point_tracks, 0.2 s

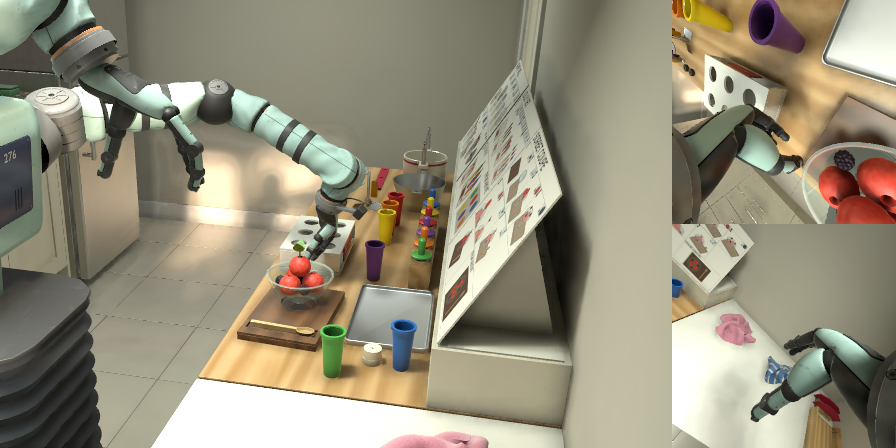R -191 -52 760, -3 93 36, 98 10 -16, 81, tips 13 -10 103, 18 89 104, 3 90 105. L -53 68 1534, -53 84 -6, -18 -19 -97, 16, tips 13 -20 105, 13 -59 105, 5 -37 63. Base. Camera 697, 3 -93 -36
0: (142.0, 54.4, 0.716)
1: (103.7, 168.3, 0.768)
2: (195.7, 176.8, 0.752)
3: (0.013, -0.010, 0.103)
4: (0.018, 0.089, 0.104)
5: (0.003, 0.090, 0.105)
10: (340.2, 207.3, 1.542)
11: (307.6, 254.6, 1.517)
12: (311.3, 257.1, 1.552)
13: (0.013, -0.020, 0.105)
14: (0.013, -0.059, 0.105)
15: (0.005, -0.037, 0.063)
base: (0.000, 0.000, 0.000)

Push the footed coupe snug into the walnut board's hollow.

0: (142.1, 54.4, 0.717)
1: (103.8, 168.3, 0.768)
2: (195.8, 176.7, 0.752)
10: (339.9, 207.5, 1.540)
11: (307.2, 254.9, 1.515)
12: (310.9, 257.4, 1.549)
13: (0.013, -0.020, 0.104)
14: (0.013, -0.058, 0.105)
base: (0.000, 0.000, -0.001)
